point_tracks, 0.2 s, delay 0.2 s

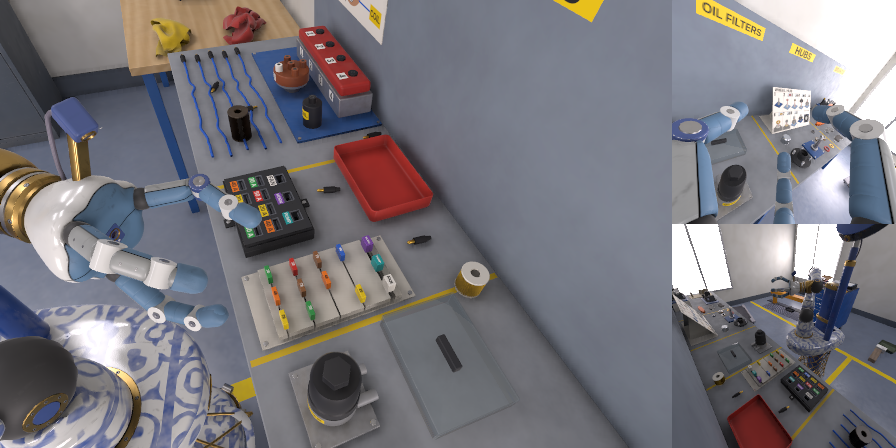R -96 37 305, 94 32 -11, -33 81 -49, 78, tips 0 -53 147, 38 22 147, -38 22 147. Camera 677, 5 -63 -77
0: (80.8, 221.8, 0.318)
1: (241.3, 220.0, 0.329)
2: (180.4, 328.9, 0.280)
3: (0.000, -0.053, 0.147)
4: (0.038, 0.022, 0.147)
5: (-0.038, 0.022, 0.147)

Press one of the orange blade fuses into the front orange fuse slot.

0: (92.2, 211.6, 0.320)
1: (242.9, 218.5, 0.324)
2: (209.6, 287.4, 0.293)
3: (0.000, -0.036, 0.147)
4: (0.021, 0.013, 0.147)
5: (-0.021, 0.013, 0.147)
